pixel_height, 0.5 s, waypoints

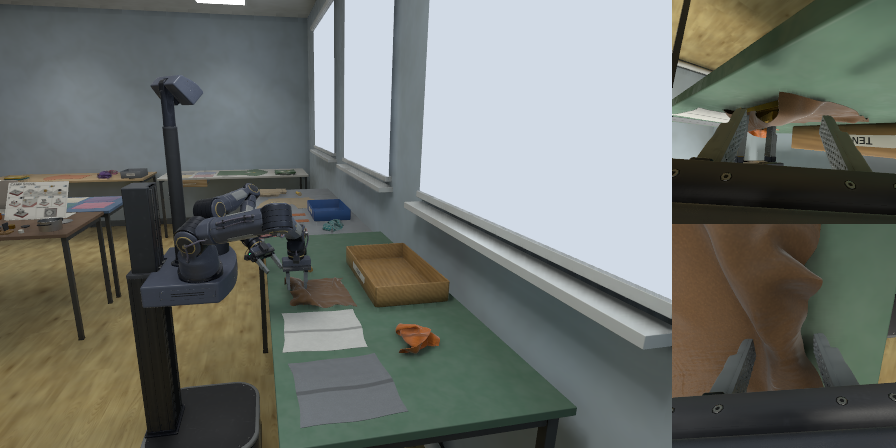R -157 652 1527, 0 100 0, -98 0 -19, 56. L -274 631 1676, 63 58 -51, 63 1 78, 70. Base. Camera 688, 0 25 97, 100 0 0

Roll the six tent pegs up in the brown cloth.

R296281059502500487501 L273267057 B500500499
